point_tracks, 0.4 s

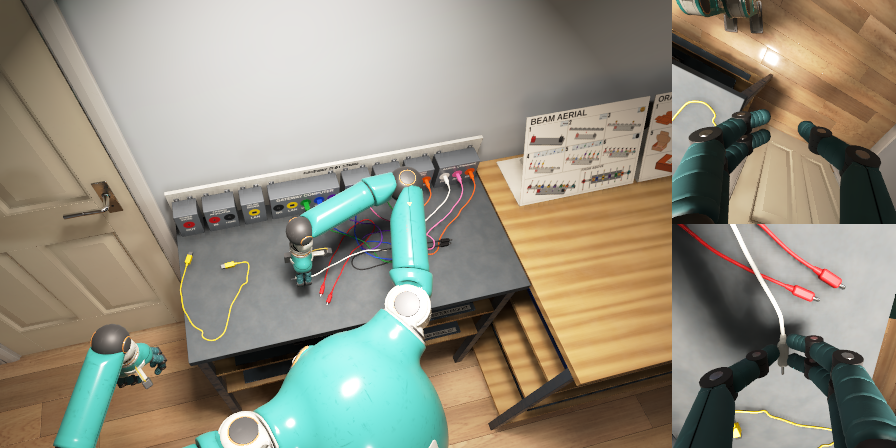R -98 151 1461, -3 57 82, 21 81 -55, 6, tips 0 -13 145, 12 10 146, -12 10 146. L -457 359 1222, -1 52 86, -77 54 -34, 28, tips 0 23 145, 12 -22 146, -12 -22 146. Base. Camera 1384, 2 -53 -85
0: (300.2, 253.7, 1.362)
1: (300.3, 271.4, 1.468)
2: (301.9, 279.3, 1.453)
3: (0.000, -0.013, 0.145)
4: (0.012, 0.010, 0.146)
5: (-0.012, 0.010, 0.146)
10: (129.0, 357.5, 1.119)
11: (136.6, 378.3, 1.214)
12: (154.4, 365.7, 1.230)
13: (0.000, 0.023, 0.145)
14: (0.012, -0.022, 0.146)
15: (-0.012, -0.022, 0.146)
base: (0.000, 0.000, 0.000)

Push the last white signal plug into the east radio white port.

0: (301.1, 252.3, 1.359)
1: (301.4, 271.1, 1.463)
2: (302.6, 277.1, 1.452)
3: (0.000, 0.001, 0.139)
4: (0.012, 0.000, 0.142)
5: (-0.012, 0.000, 0.142)
14: (0.012, -0.022, 0.147)
